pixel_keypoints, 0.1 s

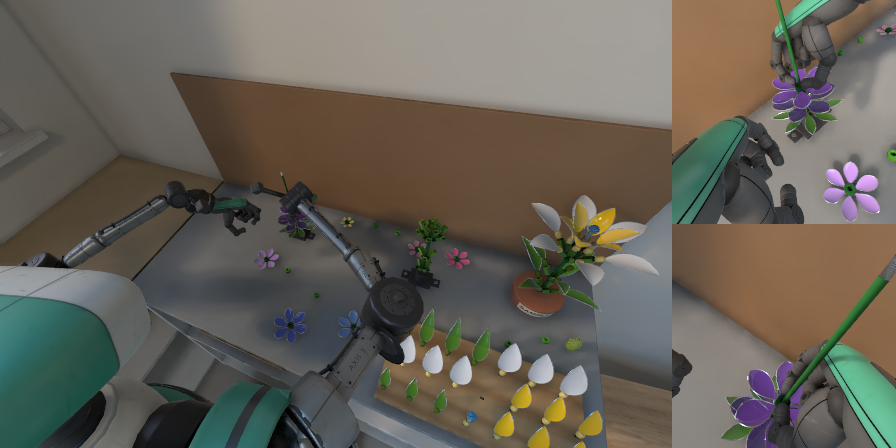R -128 -32 913, -21 57 79, 18 -77 61, 4, tips 17 33 107, 19 58 108, 7 45 63, -10 43 56, -22 42 51. L -258 15 903, 32 76 56, -69 60 -41, 12, tips 18 -28 107, 17 -66 108, 6 -44 74, -10 -40 66, -21 -39 60. Base. Camera 761, -10 -64 -76

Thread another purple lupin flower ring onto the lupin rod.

R463446507457488509458482503t500504498i501495497m500500500r500500500l500500500 L393457500409512498419500502t500500500i500500500m500500500r500499499l500500500 B500500500
